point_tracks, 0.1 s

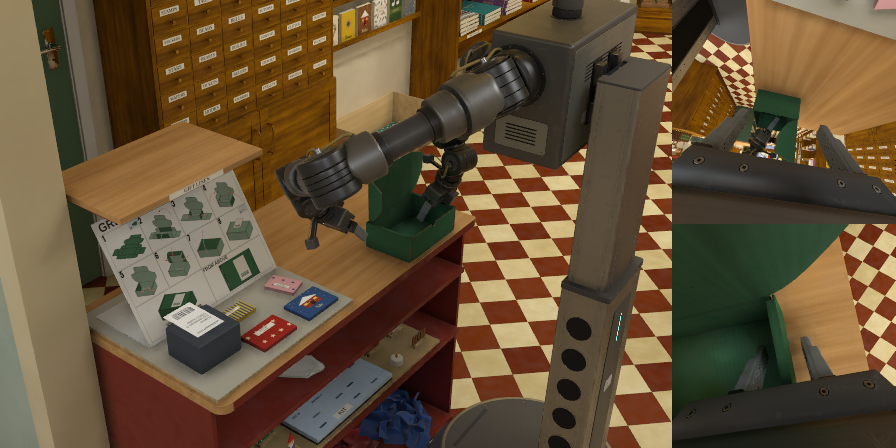R 253 -32 2444, -34 66 67, 61 -39 69, 46. L 22 12 2110, 42 35 84, -80 -30 53, 95. Base. Camera 1213, 0 -87 -50
0: (444.2, 182.0, 2.363)
1: (419.5, 216.3, 2.421)
2: (432.3, 207.1, 2.467)
10: (322.5, 210.0, 2.009)
11: (325.2, 220.8, 2.140)
12: (363.6, 235.4, 2.079)
base: (0.000, 0.000, 0.000)

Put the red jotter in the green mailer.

0: (451.8, 171.7, 2.333)
1: (425.6, 205.5, 2.393)
2: (439.1, 196.9, 2.438)
10: (308.8, 212.9, 1.974)
11: (308.3, 231.1, 2.100)
12: (346.7, 246.7, 2.039)
